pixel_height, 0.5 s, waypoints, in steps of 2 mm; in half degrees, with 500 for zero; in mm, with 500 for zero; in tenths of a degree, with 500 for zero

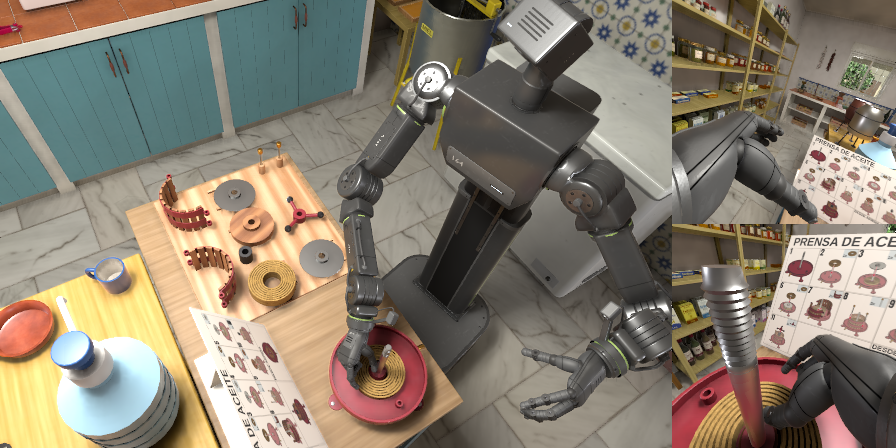R 135 1062 332, 41 79 -46, -73 -2 -68, 31, tips 11 9 104, 12 67 105, 6 38 52, -8 35 47, -18 35 43. L 364 743 235, -85 49 20, 29 12 95, 81, tips 13 10 103, 18 -89 104, 3 -89 105, -11 -90 102, -24 -88 86. Base. Camera 1960, 5 81 58, 100 -6 0

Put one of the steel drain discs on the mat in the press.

R345327457499519499498t501501500i500500500m500499505r500499505l500499504 L526377608500500500500 B500500500
